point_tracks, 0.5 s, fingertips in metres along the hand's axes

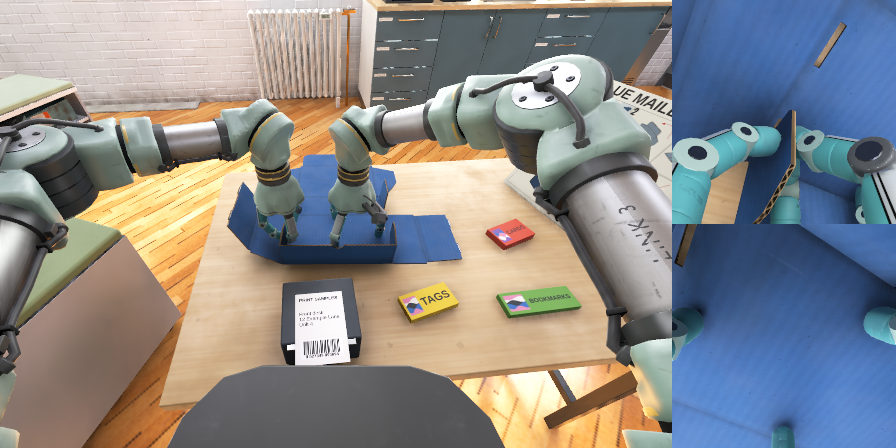R 32 19 675, -1 72 70, -100 0 -1, 111, tips 0 -63 147, 55 31 146, -57 32 146. L -104 23 640, 3 72 69, 50 -61 61, 0, tips 0 8 145, 7 -6 145, -6 -2 144. Base. Head 0 44. Camera 1282, 0 -71 -70
0: (351.4, 189.0, 0.591)
1: (378.2, 231.4, 0.676)
2: (319.8, 231.4, 0.675)
3 thumb: (0.000, -0.063, 0.147)
4 index: (0.055, 0.031, 0.146)
5 middle: (-0.057, 0.032, 0.146)
10: (276.5, 189.0, 0.556)
11: (288.8, 231.0, 0.646)
12: (283.2, 237.0, 0.633)
13 thumb: (0.000, 0.008, 0.145)
14 index: (0.007, -0.006, 0.145)
15 middle: (-0.006, -0.002, 0.144)
base: (0.000, 0.000, 0.000)
head: (0.001, 0.773)

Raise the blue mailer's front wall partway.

0: (351.4, 194.2, 0.599)
1: (378.2, 235.5, 0.683)
2: (320.5, 235.8, 0.682)
3 thumb: (0.000, -0.064, 0.147)
4 index: (0.055, 0.032, 0.147)
5 middle: (-0.055, 0.032, 0.147)
10: (276.4, 186.1, 0.557)
11: (292.9, 223.9, 0.656)
12: (278.9, 238.8, 0.625)
13 thumb: (0.000, 0.023, 0.146)
14 index: (0.021, -0.012, 0.147)
15 middle: (-0.020, -0.012, 0.147)
head: (-0.001, 0.772)
